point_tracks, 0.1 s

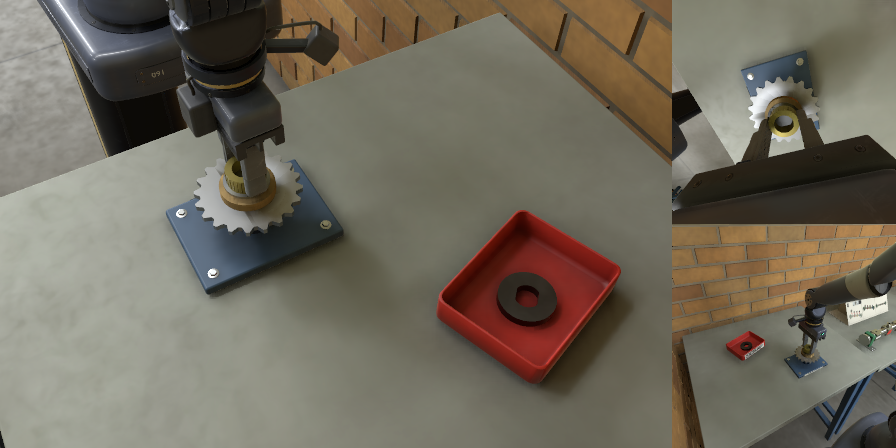R -91 -56 738, 2 61 80, 50 69 -53, 38. Camera 1522, -2 -61 -79
0: (227.6, 73.6, 0.642)
1: (231.0, 147.6, 0.753)
2: (256.4, 185.4, 0.722)

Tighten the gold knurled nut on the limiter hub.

0: (228.9, 74.1, 0.642)
1: (244.5, 159.1, 0.744)
2: (243.7, 174.4, 0.731)
